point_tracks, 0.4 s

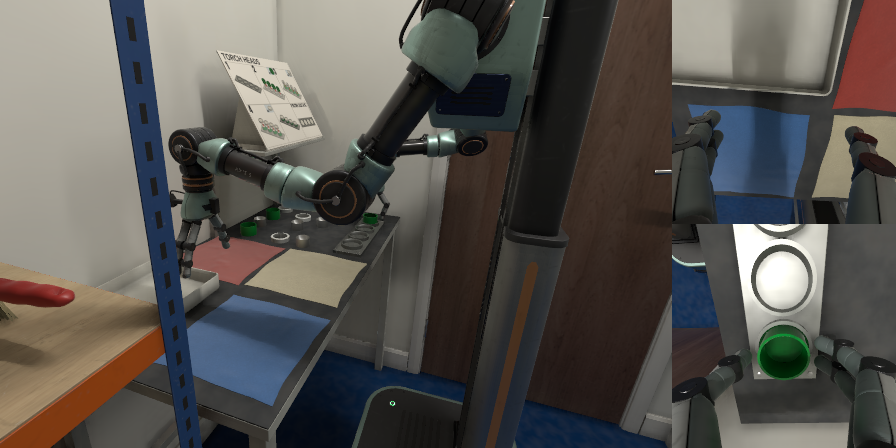R 126 -32 1336, -2 94 34, -95 -13 29, 67, tips 0 -43 146, 12 40 147, -12 40 147. L -283 68 787, -3 94 34, 32 -31 90, 126, tips 0 75 145, 12 -74 147, -12 -74 147. Base. Camera 1216, 3 -94 -34
0: (371.2, 182.4, 1.295)
1: (380.9, 215.6, 1.323)
2: (358.0, 212.8, 1.348)
3: (0.000, -0.043, 0.146)
4: (0.012, 0.040, 0.147)
5: (-0.012, 0.040, 0.147)
10: (199.1, 201.2, 0.746)
11: (224.4, 242.1, 0.852)
12: (181.1, 268.6, 0.721)
13: (0.000, 0.075, 0.145)
14: (0.012, -0.074, 0.147)
15: (-0.012, -0.074, 0.147)
base: (0.000, 0.000, 0.000)

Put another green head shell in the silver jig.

0: (371.4, 181.6, 1.294)
1: (381.9, 215.0, 1.321)
2: (357.4, 211.9, 1.348)
3: (0.000, -0.046, 0.146)
4: (0.012, 0.044, 0.147)
5: (-0.012, 0.044, 0.147)
10: (199.2, 201.2, 0.746)
11: (224.4, 242.1, 0.852)
12: (181.1, 268.6, 0.721)
